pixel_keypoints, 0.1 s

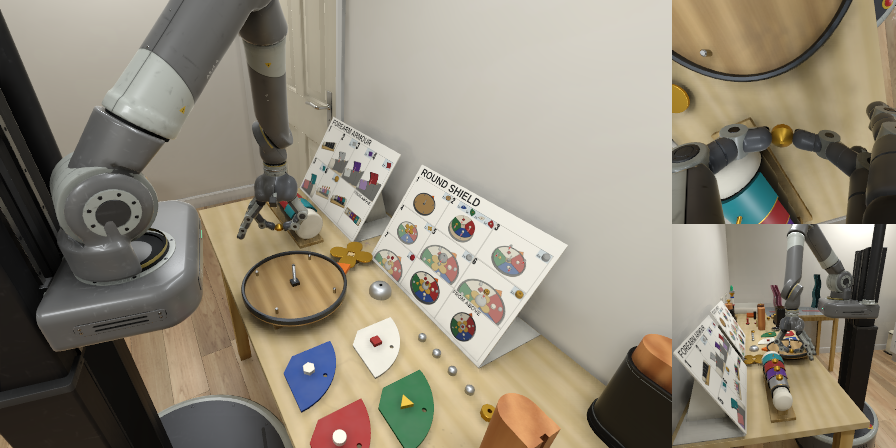R -163 13 1041, -4 84 54, -100 -3 -3, 21, tips 0 -25 157, 30 100 175, 0 19 159, -30 96 176. Base. Camera 657, 0 -85 -53

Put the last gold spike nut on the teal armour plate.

R446419508452477508443478503t500503499i500500500m500496498r500499500 B500500500
